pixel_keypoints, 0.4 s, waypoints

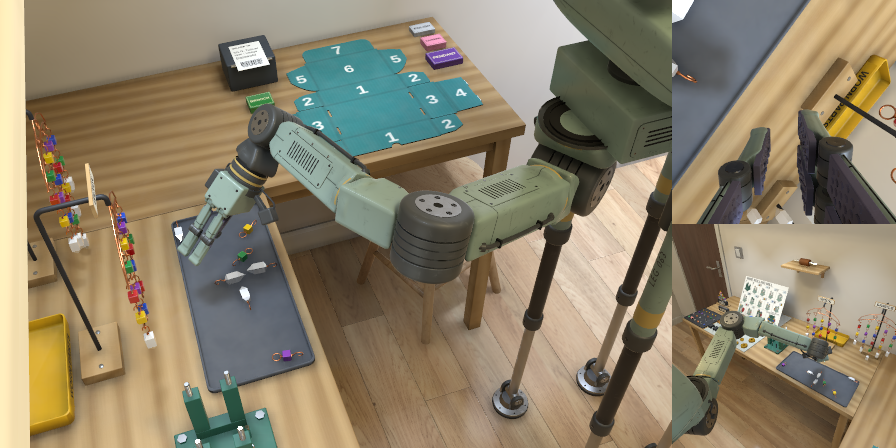R -234 42 1198, -56 78 27, -33 8 -94, 19. Base. Camera 983, -4 -71 -71

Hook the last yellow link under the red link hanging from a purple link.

R396419533392510539371508556 B500500500
